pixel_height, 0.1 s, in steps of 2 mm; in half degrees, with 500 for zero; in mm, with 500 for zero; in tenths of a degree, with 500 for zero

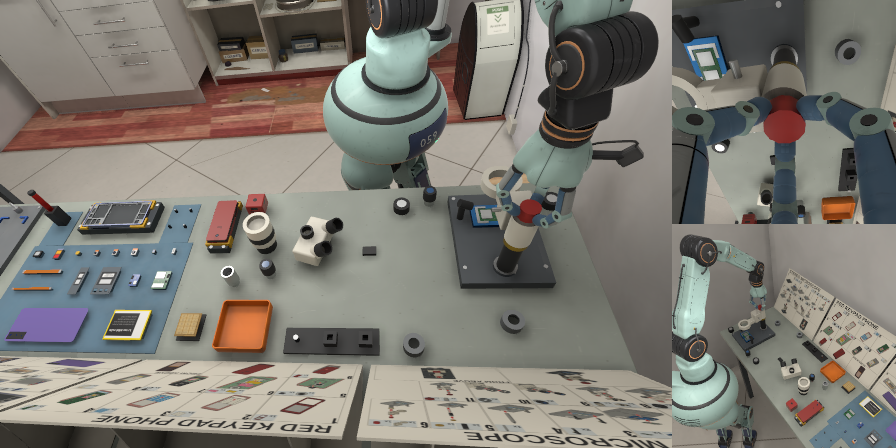R 247 492 382, 0 100 0, -64 0 -77, 24, tips 0 -19 146, 17 9 146, -17 11 146. Base. Camera 1514, -10 79 61, 99 13 0

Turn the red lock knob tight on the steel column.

R529207511500554500502t500533478i461479466m538475465 B500500500
